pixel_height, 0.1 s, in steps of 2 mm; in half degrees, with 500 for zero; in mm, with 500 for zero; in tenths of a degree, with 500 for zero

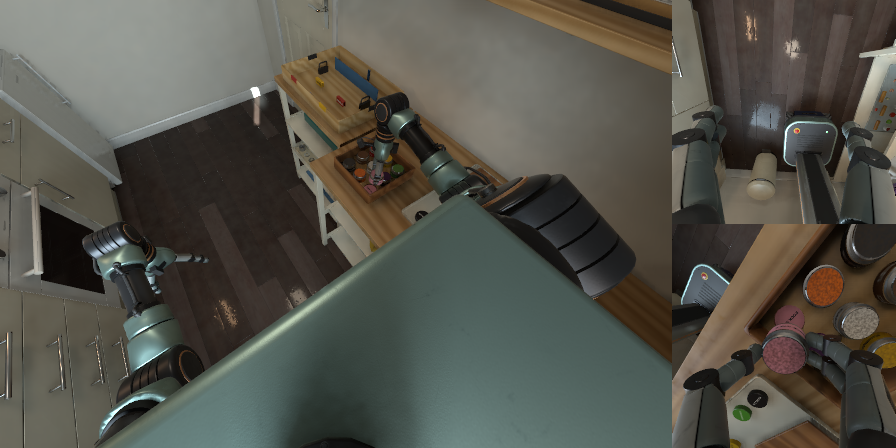R 145 615 533, -2 99 -12, 19 12 97, 45, tips 0 -31 145, 12 30 146, -12 31 146. L -478 678 197, 0 100 0, 82 0 58, 126, tips 0 75 145, 12 -74 147, -12 -74 147. Base. Camera 1574, 0 88 48, 100 0 0

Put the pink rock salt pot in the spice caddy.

R374175476500500500486t500510498i500492498m500491498 L180272448 B500500500
